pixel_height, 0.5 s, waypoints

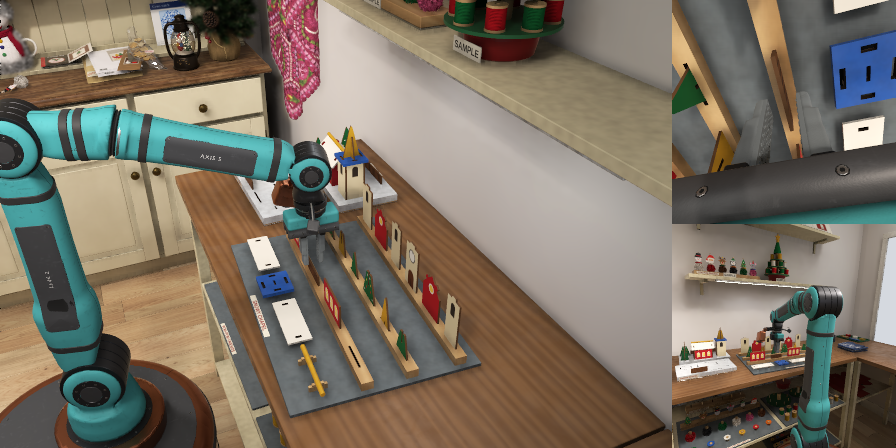R -67 814 1130, -1 100 0, -95 -1 -32, 23. Base. Camera 893, -1 54 84, 100 2 0

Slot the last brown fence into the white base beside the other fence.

R312269043 B500500500
